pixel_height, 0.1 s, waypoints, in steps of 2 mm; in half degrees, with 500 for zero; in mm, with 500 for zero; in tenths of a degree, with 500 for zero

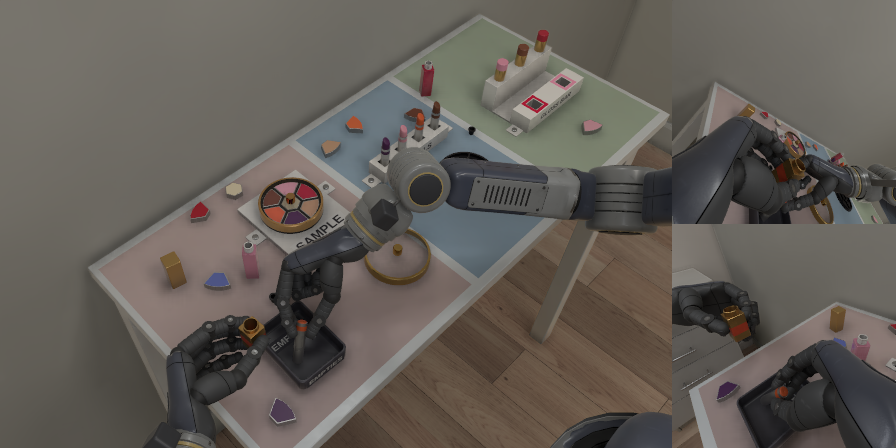R -45 759 444, -14 72 -68, -98 0 21, 4, tips 15 37 124, 24 59 126, 6 53 125, -10 43 56, -22 42 51. L -102 683 388, 69 13 71, 72 -6 -69, 16, tips 16 -31 124, 21 -62 125, 4 -63 125, -12 -57 122, -28 -59 109. Base. Camera 1581, 0 78 63, 100 1 0

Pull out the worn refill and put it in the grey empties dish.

R303326411500500500496t500501499i500499500r500500499l501499501 L248336449500500500486t503474490i499516494m501509497r500501500l500501500 B500500500
